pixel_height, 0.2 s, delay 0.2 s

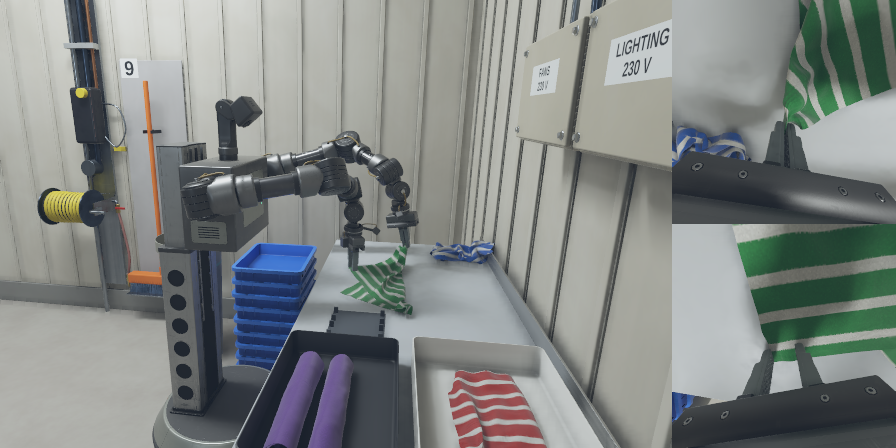R 70 544 1488, 0 100 0, 32 0 -95, 31. L 271 476 1543, 20 98 -3, -90 20 39, 3. Base. Camera 558, 0 25 97, 100 -1 0

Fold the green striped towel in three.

R352265011500500501494 L405243082500500500497
